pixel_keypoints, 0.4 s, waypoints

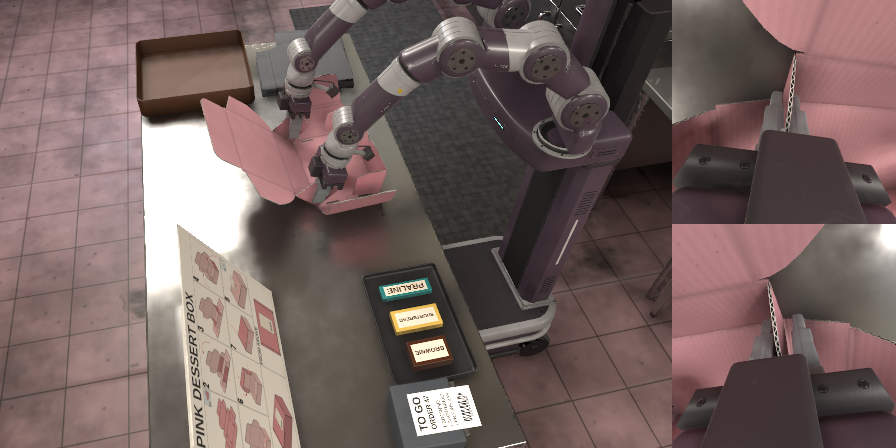R -114 -246 1587, -16 67 72, -30 -73 62, 20. L -42 -67 1435, -31 63 72, -23 -78 58, 6. Base. Camera 1086, 1 -65 -76

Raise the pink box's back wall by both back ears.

R458303498459363504457355497 L503406504482453500484463503 B500499500
